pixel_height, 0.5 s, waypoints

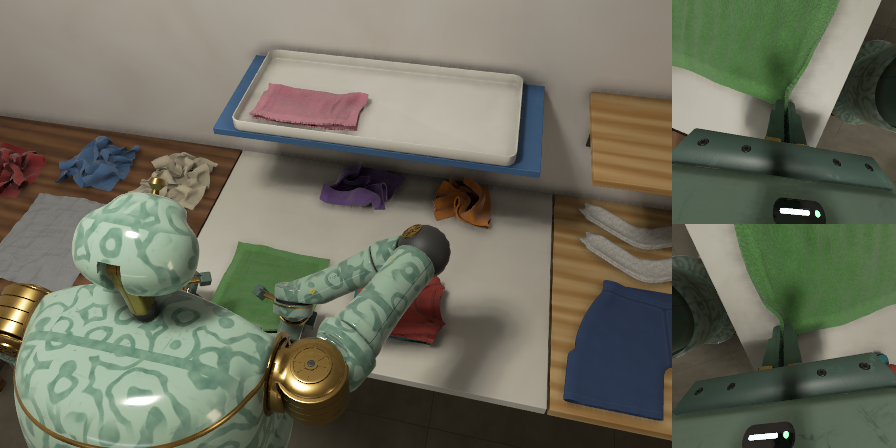R -140 1191 753, -7 95 30, 28 -26 92, 3. L -361 1191 812, 31 93 19, -16 25 -95, 3. Base. Camera 1217, -3 74 67, 100 4 0

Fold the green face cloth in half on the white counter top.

R294336034472497496517 L196315033480504526517 B500500500
